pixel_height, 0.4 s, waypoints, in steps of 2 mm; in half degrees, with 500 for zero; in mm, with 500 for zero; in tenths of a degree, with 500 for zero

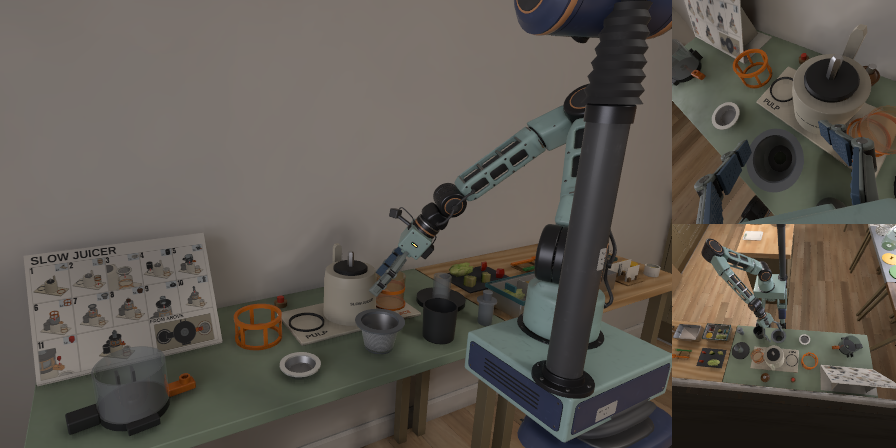R 117 489 1110, -57 81 13, 22 0 98, 112. Base. Camera 1401, 0 29 96, 100 -1 0

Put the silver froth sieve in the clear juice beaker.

R339305445498497498507 B500500500
